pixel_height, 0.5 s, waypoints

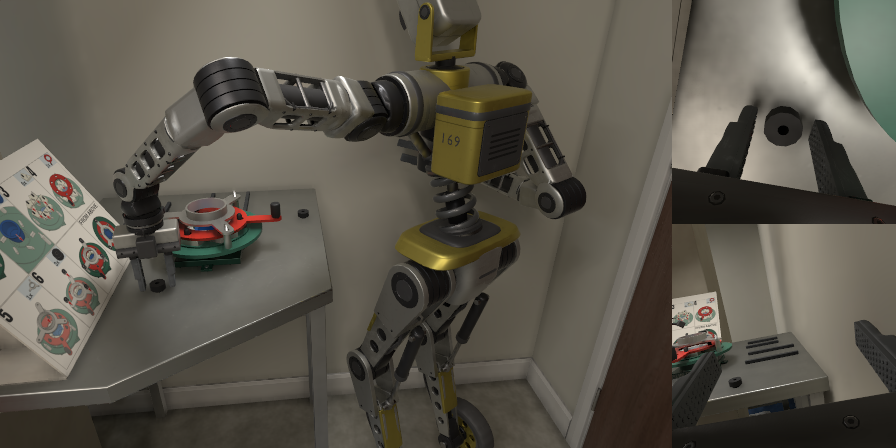R 186 376 1233, -97 -24 3, 5 -5 100, 110. L -356 494 758, 0 100 0, 96 0 28, 44. Base. Camera 514, 0 44 90, 100 1 0

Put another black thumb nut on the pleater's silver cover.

L157282017501500500460 B500500500
